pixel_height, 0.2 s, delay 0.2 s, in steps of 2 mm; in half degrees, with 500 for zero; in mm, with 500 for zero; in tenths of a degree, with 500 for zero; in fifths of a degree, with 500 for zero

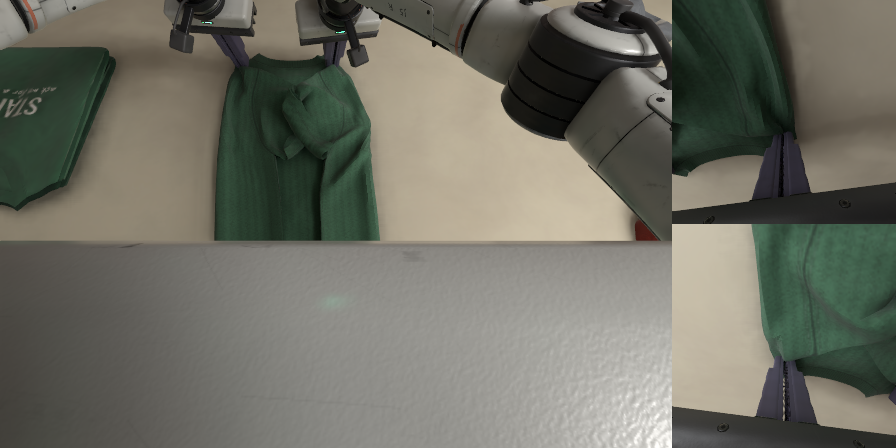R -8 465 573, -8 89 46, -99 0 -17, 3. L -192 465 572, 4 93 37, -100 0 10, 2. Base. Head 0 66. Camera 1304, 0 91 41, 100 0 0

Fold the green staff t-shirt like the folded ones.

R329061417499500500502 L243062417499500500503 B500500500
